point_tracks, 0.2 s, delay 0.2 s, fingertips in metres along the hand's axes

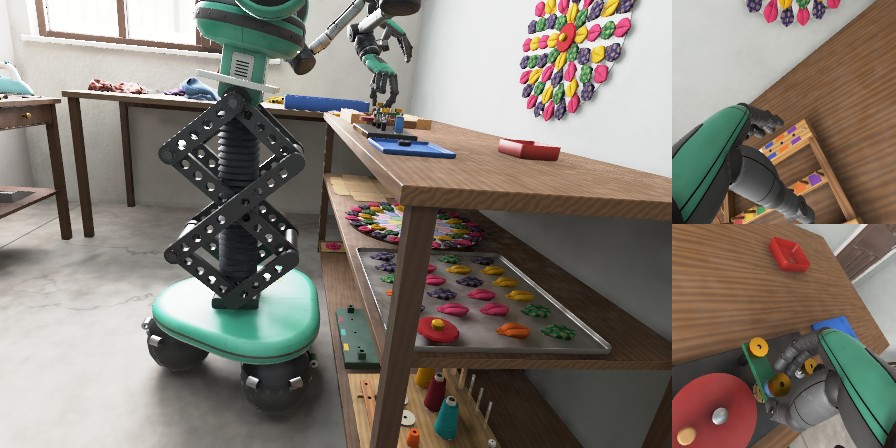R 137 -367 1205, -9 94 32, 68 30 -67, 34, tips 15 22 124, 24 71 125, 6 71 125, -10 40 66, -22 39 59. L 209 -613 1469, -9 95 31, -99 -5 -12, 96, tips 15 12 123, 21 -106 124, 4 -106 125, -13 -107 122, -28 -104 102. Base. Camera 916, 9 -95 -31
0: (385.7, 58.7, 1.166)
1: (373.7, 100.7, 1.223)
2: (387.3, 102.3, 1.187)
3 thumb: (0.015, 0.022, 0.124)
4 index: (0.024, 0.071, 0.125)
5 middle: (0.006, 0.071, 0.125)
6 ring: (-0.010, 0.040, 0.066)
7 little: (-0.022, 0.039, 0.059)
10: (396.2, 20.2, 1.432)
11: (376.3, 54.7, 1.463)
12: (407.1, 57.8, 1.476)
13 thumb: (0.015, 0.012, 0.123)
14 index: (0.021, -0.106, 0.124)
15 middle: (0.004, -0.106, 0.125)
16 ring: (-0.013, -0.107, 0.122)
17 little: (-0.028, -0.104, 0.102)
base: (0.000, 0.000, 0.000)

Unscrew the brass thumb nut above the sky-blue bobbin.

0: (386.6, 58.5, 1.157)
1: (374.5, 100.8, 1.214)
2: (388.3, 102.4, 1.177)
3 thumb: (0.015, 0.021, 0.124)
5 middle: (0.006, 0.072, 0.125)
7 little: (-0.021, 0.040, 0.059)
10: (396.1, 20.2, 1.431)
11: (376.3, 54.7, 1.462)
12: (407.1, 57.8, 1.476)
